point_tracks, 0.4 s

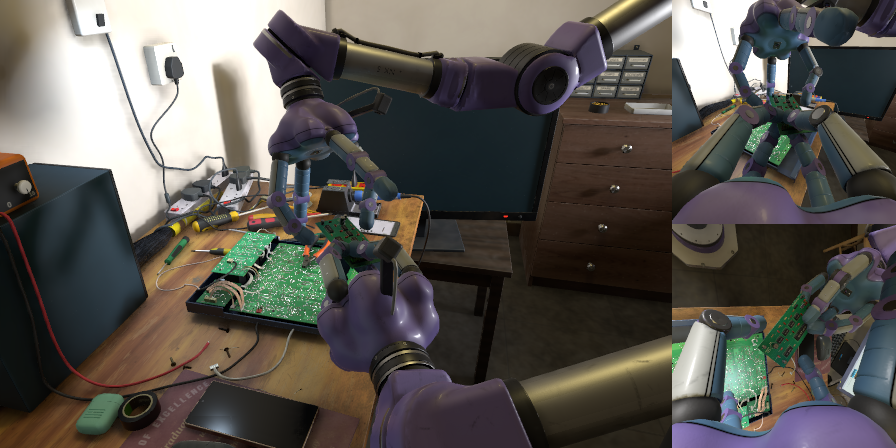R 1 2 624, 26 96 -5, -87 21 -45, 75, tips 0 -47 179, 146 0 158, 0 47 179, -144 0 159. L 19 43 573, -22 -50 84, 66 -71 -25, 0, tips 0 10 176, 12 0 177, 0 -10 177, -12 -1 178. Camera 506, -3 -88 -48
0: (314.3, 143.8, 0.629)
1: (363.5, 217.4, 0.645)
2: (306.0, 231.3, 0.602)
3: (0.000, -0.047, 0.179)
4: (0.146, 0.000, 0.158)
5: (0.000, 0.047, 0.179)
6: (-0.144, 0.000, 0.159)
10: (377.5, 318.4, 0.473)
11: (355.0, 250.4, 0.571)
12: (344.7, 261.0, 0.576)
13: (0.000, 0.010, 0.176)
14: (0.012, 0.000, 0.177)
15: (0.000, -0.010, 0.177)
16: (-0.012, -0.001, 0.178)

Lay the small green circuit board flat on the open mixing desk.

0: (305.1, 142.2, 0.645)
1: (353.9, 213.5, 0.662)
2: (298.3, 227.5, 0.618)
3: (0.000, -0.048, 0.179)
5: (0.000, 0.048, 0.179)
6: (-0.146, 0.000, 0.158)
10: (369.8, 309.4, 0.490)
11: (345.3, 245.9, 0.587)
12: (335.7, 256.4, 0.592)
13: (0.000, -0.009, 0.164)
14: (-0.026, -0.006, 0.146)
15: (0.004, 0.027, 0.145)
16: (0.025, 0.009, 0.148)
